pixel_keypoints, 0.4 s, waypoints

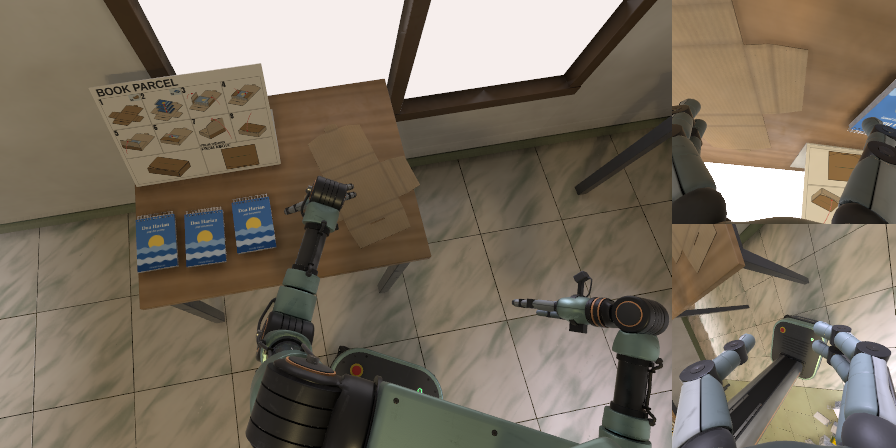R 459 192 1005, -46 9 88, 87 22 43, 65, tips 0 -41 146, 12 40 147, -12 40 147. L -43 -62 1158, -11 0 99, -95 31 -10, 126, tips 0 92 134, 12 -91 135, -12 -91 135. Base. Camera 1151, 2 -32 -95

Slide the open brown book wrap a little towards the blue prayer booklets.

R742627500680616499706624502t500500500i500500500m500500500 L524457522491473519539444520t500500500i500500500m500500500 B500500500
